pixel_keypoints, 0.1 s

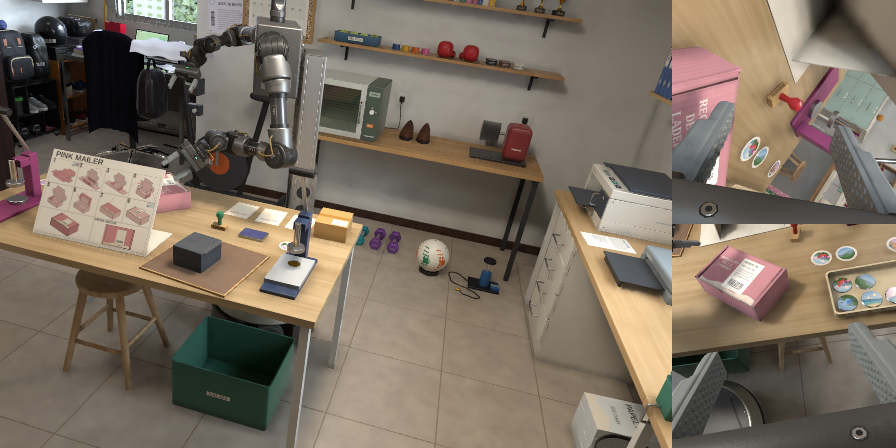R -724 -634 2390, -24 85 -48, -97 -22 10, 90. L -639 -207 1989, -79 59 -16, -35 -65 -68, 71. Base. Camera 914, 13 -90 -42

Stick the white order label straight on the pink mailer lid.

R354269500356299500334292500 L368393476334404472350435479
